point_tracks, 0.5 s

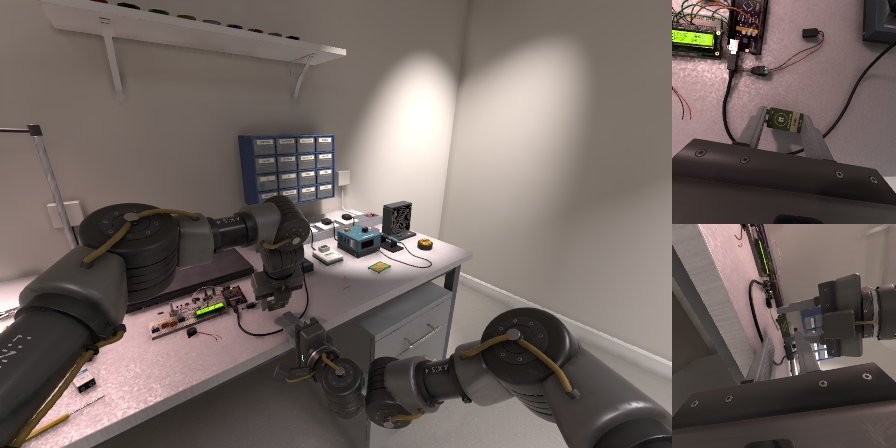R -109 231 650, -59 -27 76, 1 -94 -33, 29. L -156 200 719, -22 69 69, 89 -15 44, 47. Camera 1220, 0 -94 -33
0: (316.1, 355.4, 0.559)
1: (288.4, 331.6, 0.658)
2: (287.4, 313.9, 0.642)
10: (277.5, 274.5, 0.637)
11: (286.5, 297.7, 0.734)
12: (260.8, 304.9, 0.705)

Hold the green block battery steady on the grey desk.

0: (304.4, 341.9, 0.593)
1: (279.8, 321.2, 0.692)
2: (278.6, 304.2, 0.676)
10: (283.6, 278.2, 0.616)
11: (287.0, 302.4, 0.710)
12: (264.3, 311.3, 0.676)
